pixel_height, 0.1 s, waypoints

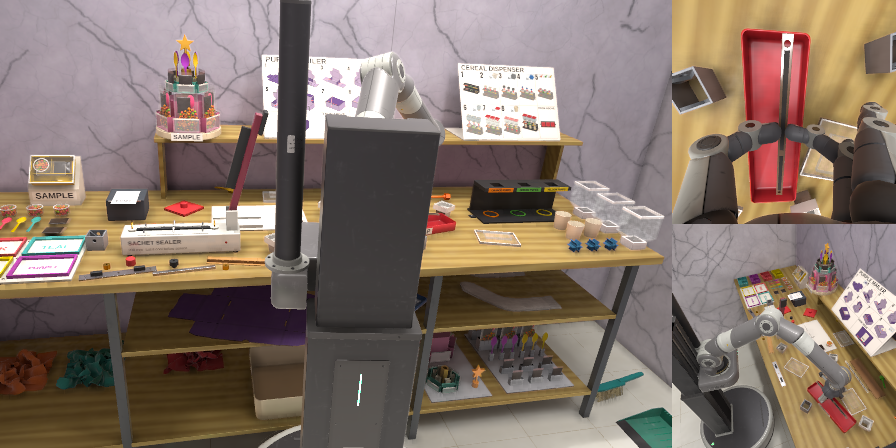R 283 667 1669, -15 99 0, -44 -7 89, 4, tips 0 -16 158, 30 107 171, 0 11 160, -30 99 175. Base. Camera 739, 3 40 92, 100 -7 0

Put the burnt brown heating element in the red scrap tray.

R404218048500500499496t500504498i500503498m500494497r500500500 B500500500
